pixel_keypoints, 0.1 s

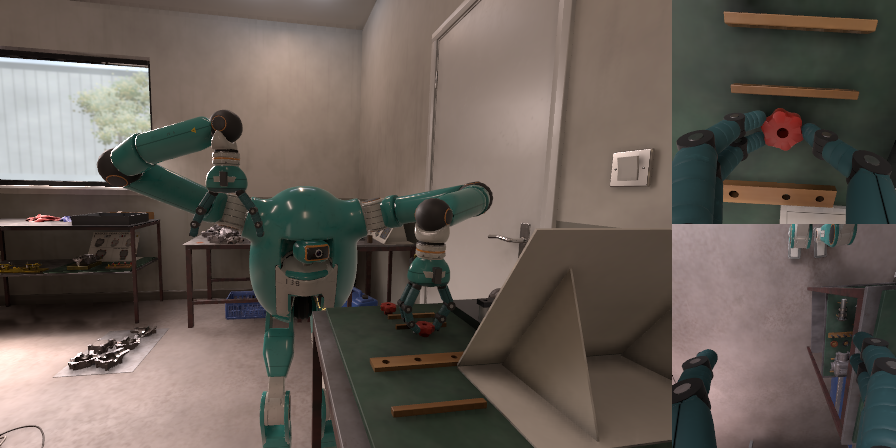R -251 14 730, -2 99 10, 99 0 15, 126, tips 0 -75 146, 12 74 147, -12 74 147. L 192 215 676, -4 99 11, 99 2 16, 33, tips 0 25 145, 12 -25 146, -12 -24 146. Base. Camera 1178, 2 -99 -10

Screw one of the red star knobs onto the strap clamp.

R391430500 L592566500596647498580648502t500487496i500509497m500510498 B500500500
